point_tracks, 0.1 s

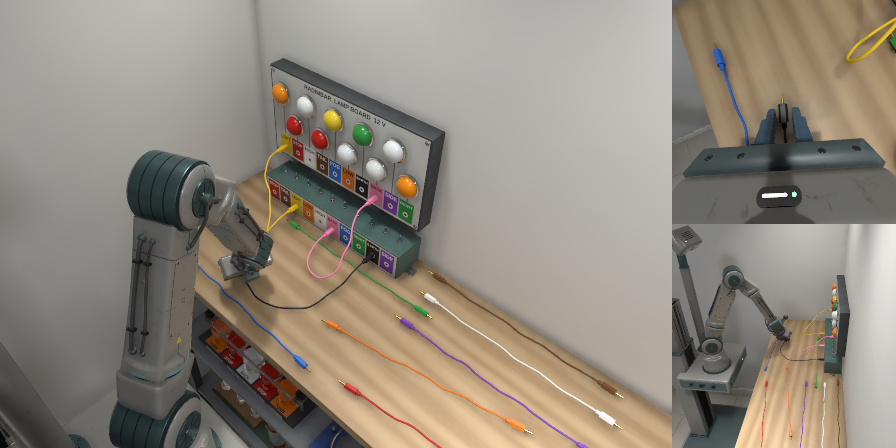R -227 109 1272, -27 26 93, 89 -30 34, 22. Base. Camera 960, 1 -74 -68
0: (245.7, 258.6, 1.160)
1: (231.6, 271.4, 1.264)
2: (248.4, 265.5, 1.279)
base: (0.000, 0.000, 0.000)

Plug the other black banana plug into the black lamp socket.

0: (245.7, 258.6, 1.160)
1: (236.0, 269.8, 1.268)
2: (244.0, 267.0, 1.275)
